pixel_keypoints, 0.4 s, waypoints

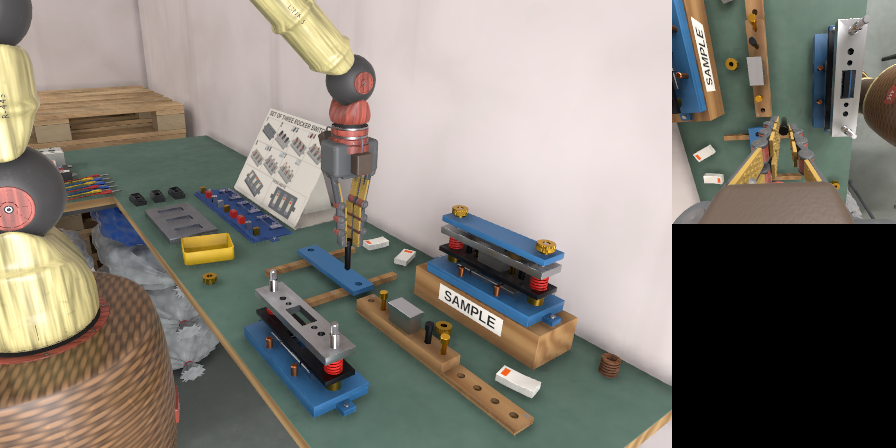R 22 20 942, -1 92 39, -84 21 -51, 14. Base. Camera 570, 2 -92 -38

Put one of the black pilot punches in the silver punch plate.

R452431425458527425448531431 B500500500
